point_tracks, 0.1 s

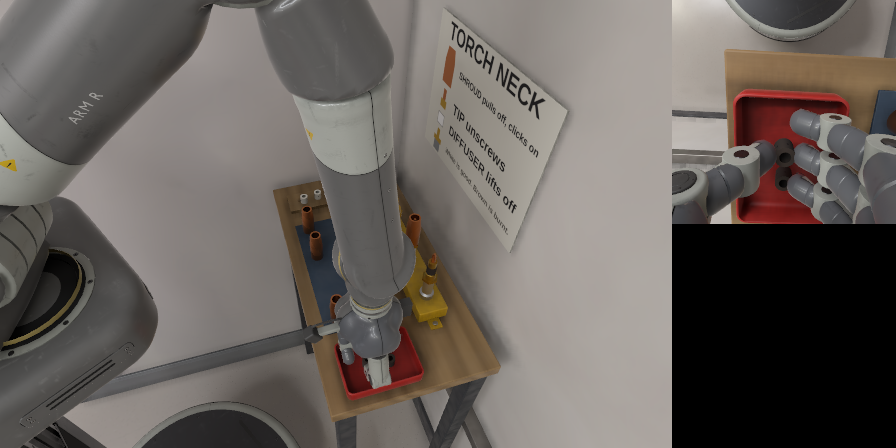R 55 232 742, 3 69 73, -27 -70 67, 13, tips 0 -18 175, 30 13 177, 0 18 178, -30 15 177. Base. Camera 1611, -3 -69 -73
0: (368.7, 321.2, 0.654)
1: (369.7, 366.0, 0.731)
2: (363.8, 348.8, 0.753)
3: (0.000, -0.018, 0.175)
4: (0.030, 0.013, 0.177)
5: (0.000, 0.018, 0.178)
6: (-0.030, 0.015, 0.177)
base: (0.000, 0.000, 0.000)

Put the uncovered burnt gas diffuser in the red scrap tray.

0: (368.4, 325.8, 0.664)
1: (368.4, 366.1, 0.745)
2: (364.8, 355.7, 0.758)
3: (0.000, -0.015, 0.173)
4: (0.030, 0.014, 0.177)
5: (0.000, 0.012, 0.176)
